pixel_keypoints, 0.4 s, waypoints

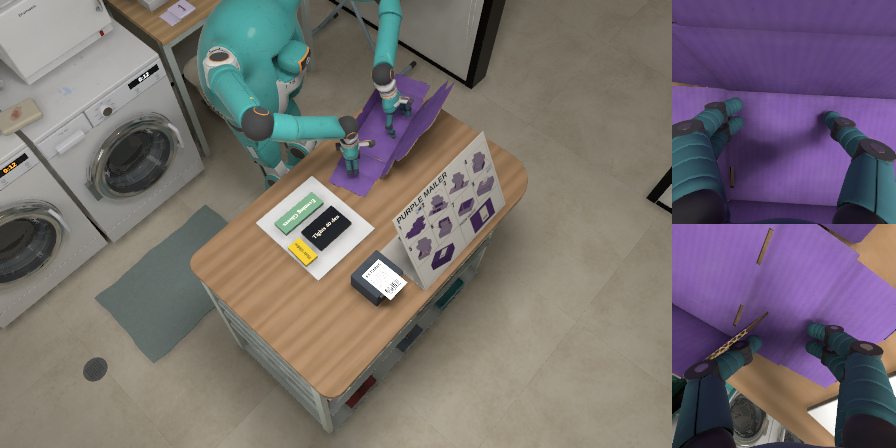R 56 -217 2022, 9 34 93, 9 93 -35, 49, tips 0 -34 145, 12 33 147, -12 32 147. L 229 -361 2105, 32 56 77, -46 80 -38, 90, tips 0 54 146, 12 -53 146, -12 -54 147. Base. Camera 2575, -4 -48 -87

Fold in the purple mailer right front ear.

R514370505519378505514408506t500499501i500500500m500500500 L554316506555370504569333506t500503499i500499501m500505502 B500499500
